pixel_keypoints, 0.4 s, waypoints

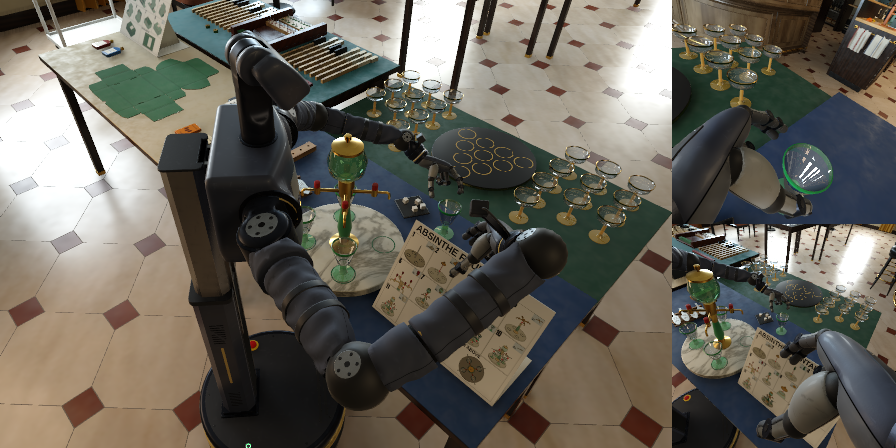R 238 56 910, -46 45 77, 47 -61 64, 80, tips 15 -1 125, 24 94 125, 6 94 125, -10 41 66, -22 39 59. L 362 -105 1607, 17 98 -8, -97 15 -18, 84, tips 15 2 125, 24 -97 126, 7 -96 125, -10 -41 66, -21 -40 59. Base. Camera 1193, 2 -72 -70

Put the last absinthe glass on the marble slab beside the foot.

R673500500617571498634517502t500500500i500500500m500500500r500500500l500500500 L603419503596475504624469502t500500500m500500500r500500500l500500500 B500500500
